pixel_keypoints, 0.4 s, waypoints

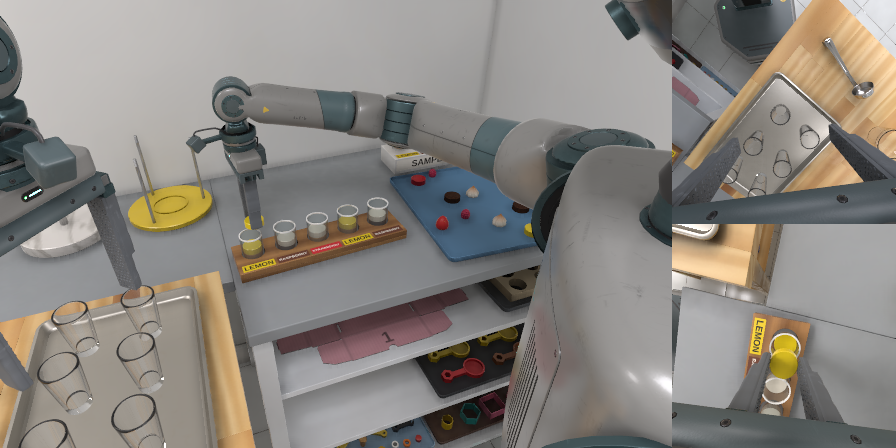R -180 -14 969, 4 83 56, -41 -49 77, 39. L -259 97 450, 4 83 56, -37 53 -76, 128. Base. Camera 637, -4 -83 -56

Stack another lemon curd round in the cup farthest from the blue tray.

R403423500414506503408488498 L194495499176730500297574500 B500500500
